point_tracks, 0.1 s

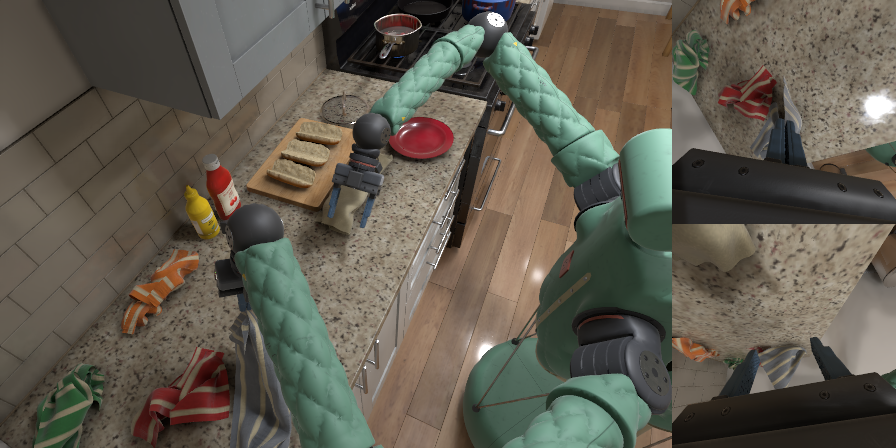R 27 -15 1042, -27 95 16, 93 30 -22, 71. L -171 150 820, -22 66 72, 91 -12 39, 2. Base. Camera 1366, -8 -64 -76
0: (360.1, 168.2, 1.023)
1: (328.7, 211.3, 1.052)
2: (364.1, 222.4, 1.032)
10: (249.6, 264.6, 0.733)
11: (250.3, 301.1, 0.824)
12: (238.9, 303.4, 0.815)
base: (0.000, 0.000, 0.000)

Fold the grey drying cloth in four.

0: (361.5, 168.8, 1.036)
1: (329.7, 211.3, 1.060)
2: (364.7, 222.5, 1.037)
10: (254.5, 257.3, 0.723)
11: (253.6, 290.7, 0.819)
12: (242.7, 294.1, 0.809)
